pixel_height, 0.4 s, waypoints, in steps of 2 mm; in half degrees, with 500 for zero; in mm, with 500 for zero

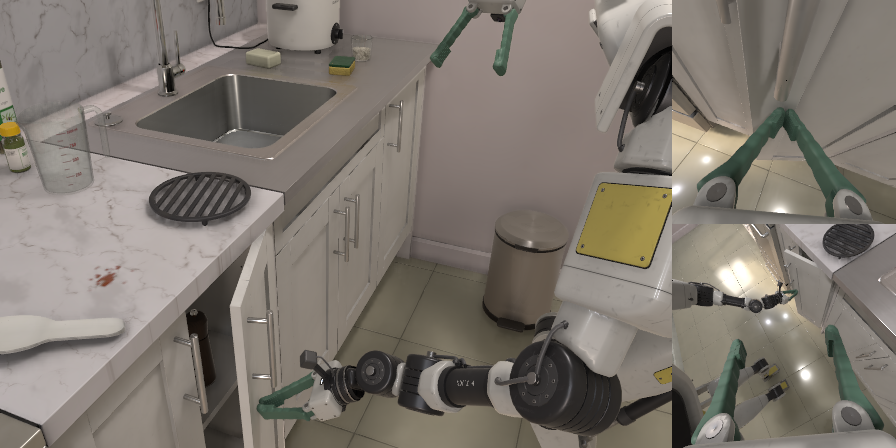R 248 332 1143, -41 74 -53, -71 10 70, 124. L -124 890 811, -84 51 17, 17 -4 98, 0. Camera 1476, 0 51 86, 100 -1 0

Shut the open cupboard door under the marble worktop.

R466062572 L236404294501501502501
